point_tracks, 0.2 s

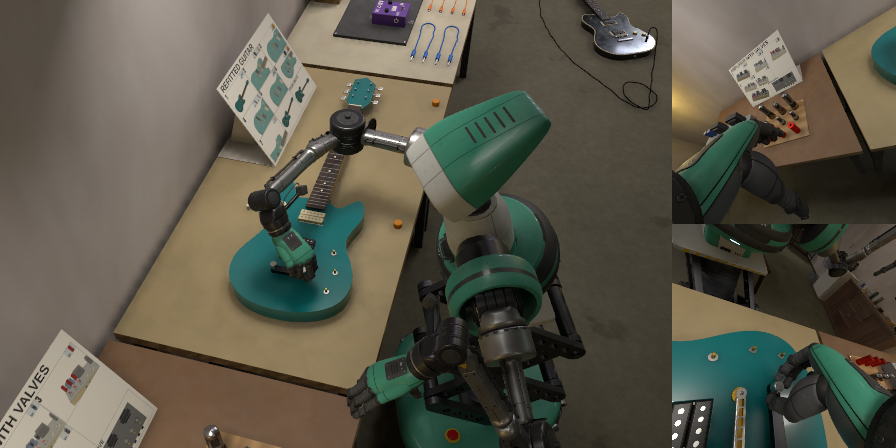R -82 119 1695, 2 66 75, 69 53 -49, 18, tips 22 25 125, 24 59 125, 6 57 124, -10 40 65, -21 39 59. L 92 319 1255, 3 68 74, 100 -7 3, 96, tips 15 12 123, 21 -106 124, 4 -106 125, -13 -107 122, -28 -104 102. Base. Camera 1400, -3 -68 -74
0: (299.5, 239.9, 1.605)
1: (297.3, 266.4, 1.704)
2: (307.4, 274.9, 1.686)
3: (0.022, 0.025, 0.125)
4: (0.024, 0.059, 0.125)
5: (0.006, 0.057, 0.124)
6: (-0.010, 0.040, 0.065)
7: (-0.021, 0.039, 0.059)
10: (386.1, 361.1, 1.166)
11: (415.4, 392.7, 1.256)
12: (353.2, 397.5, 1.253)
13: (0.015, 0.012, 0.123)
14: (0.021, -0.106, 0.124)
15: (0.004, -0.106, 0.125)
16: (-0.013, -0.107, 0.122)
17: (-0.028, -0.104, 0.102)
base: (0.000, 0.000, 0.000)

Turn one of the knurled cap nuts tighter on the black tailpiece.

0: (299.0, 240.5, 1.604)
1: (300.9, 268.4, 1.700)
2: (302.9, 274.5, 1.687)
3: (0.017, 0.048, 0.118)
4: (0.023, 0.051, 0.122)
5: (0.006, 0.051, 0.121)
6: (-0.010, 0.040, 0.062)
7: (-0.020, 0.039, 0.056)
10: (385.8, 361.3, 1.166)
11: (415.2, 392.8, 1.256)
12: (353.0, 397.7, 1.253)
